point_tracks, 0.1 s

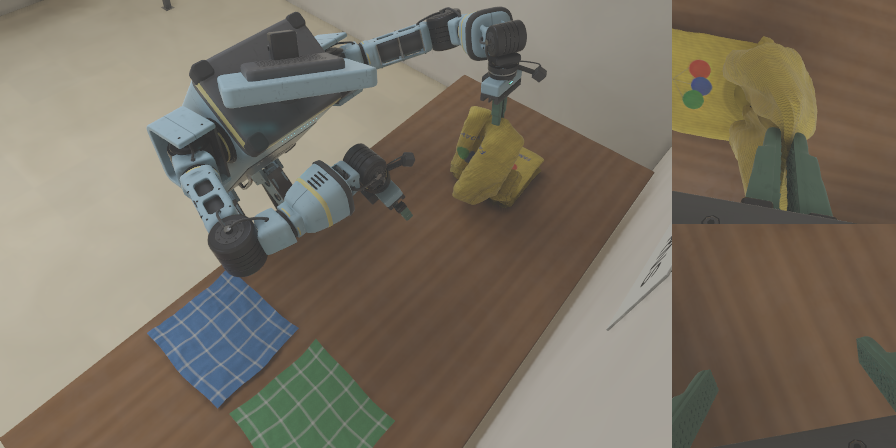R 140 -60 1210, 39 31 87, 56 67 -48, 109. L 412 -268 1245, 14 73 67, -67 57 -47, 7. Base. Camera 1903, 4 -61 -79
0: (376.4, 180.0, 1.105)
1: (376.0, 182.1, 1.241)
2: (408.0, 215.9, 1.179)
10: (501.3, 73.8, 1.164)
11: (494.3, 120.2, 1.238)
12: (499.8, 115.3, 1.251)
base: (0.000, 0.000, 0.000)

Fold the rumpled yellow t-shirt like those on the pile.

0: (376.4, 180.0, 1.105)
1: (376.0, 182.0, 1.241)
2: (408.0, 215.9, 1.179)
10: (501.4, 73.7, 1.164)
11: (494.4, 120.1, 1.238)
12: (499.9, 115.2, 1.251)
